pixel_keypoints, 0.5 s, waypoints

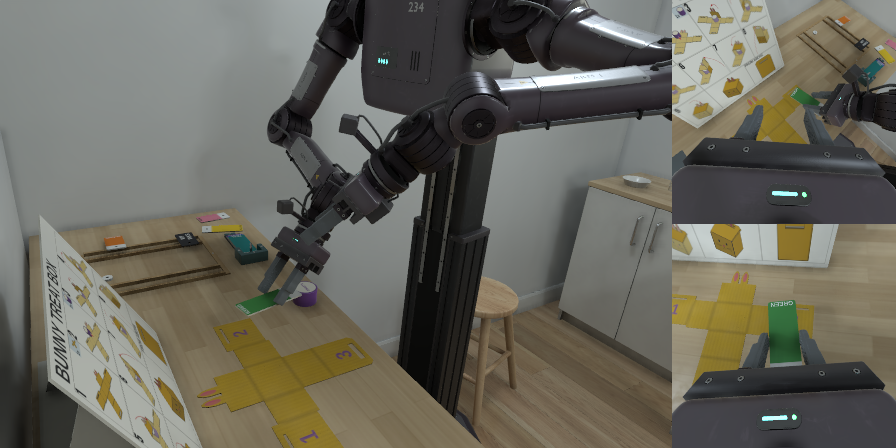R -120 130 935, -54 83 -13, -66 -31 69, 44. L -28 5 750, -72 55 44, 28 -35 89, 59. Base. Camera 1379, 5 -92 -38

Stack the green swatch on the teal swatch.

R470522500444609504428592495 L539435500 B504526434
